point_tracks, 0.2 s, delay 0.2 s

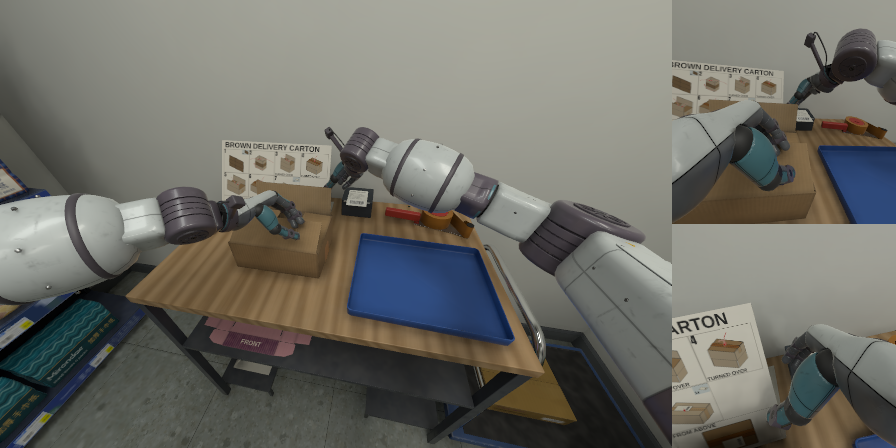R -2 -134 797, -53 50 69, 57 -39 72, 82, tips 22 6 153, 30 109 155, 6 109 154. L -109 9 598, 64 53 56, -1 73 -68, 27, tips 21 -34 153, 30 -82 155, 6 -81 154. Base. Camera 536, 0 -79 -61
0: (354.3, 162.2, 0.714)
1: (325.7, 189.2, 0.760)
2: (342.3, 181.6, 0.834)
3: (0.022, 0.006, 0.153)
4: (0.030, 0.109, 0.155)
5: (0.006, 0.109, 0.154)
10: (256.4, 200.0, 0.531)
11: (292.8, 233.1, 0.582)
12: (295.2, 219.9, 0.614)
13: (0.021, -0.034, 0.153)
14: (0.030, -0.082, 0.155)
15: (0.006, -0.081, 0.154)
base: (0.000, 0.000, 0.000)

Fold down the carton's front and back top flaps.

0: (353.8, 161.8, 0.705)
1: (324.9, 189.3, 0.751)
2: (341.9, 181.5, 0.825)
4: (0.030, 0.110, 0.155)
5: (0.006, 0.110, 0.154)
10: (256.9, 201.3, 0.535)
11: (293.0, 234.3, 0.585)
12: (295.4, 220.9, 0.618)
13: (0.022, -0.034, 0.153)
14: (0.030, -0.082, 0.154)
15: (0.006, -0.083, 0.155)
